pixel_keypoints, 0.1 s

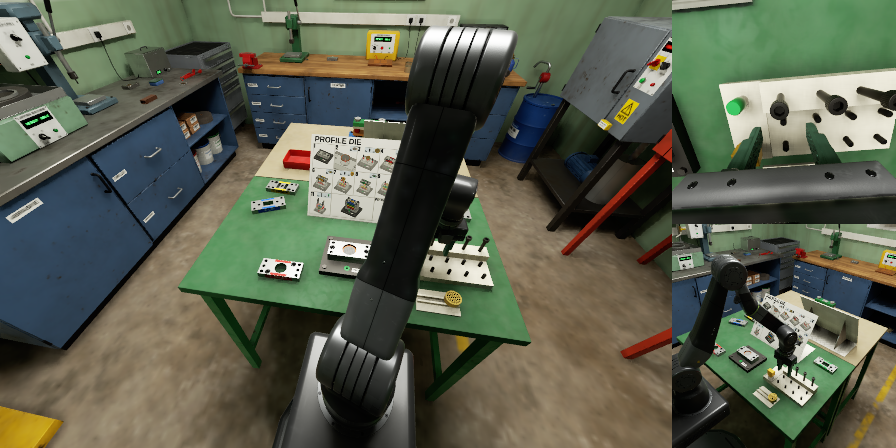R 303 80 784, 0 71 70, 99 11 -12, 54. Base. Camera 1538, 0 -71 -70

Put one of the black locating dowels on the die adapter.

R607500515589540511602542516 B500500500
